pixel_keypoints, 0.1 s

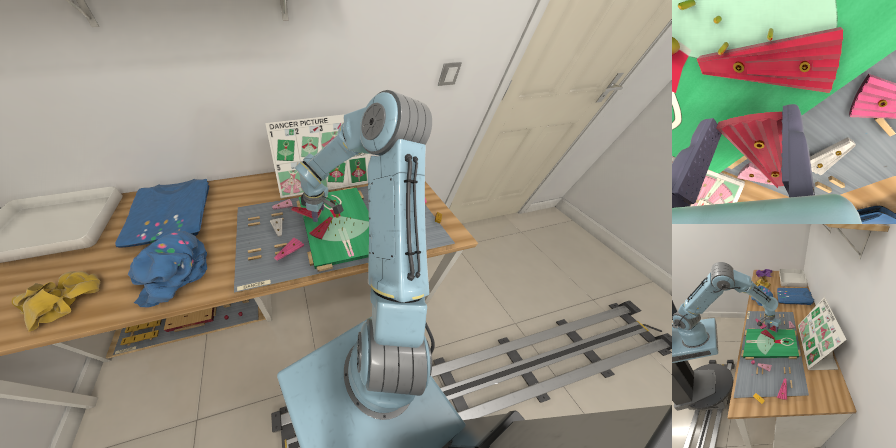R -71 -23 823, -1 68 73, -32 69 -65, 52. Base. Camera 665, 0 -68 -73

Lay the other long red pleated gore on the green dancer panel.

R493451495497482491490499501
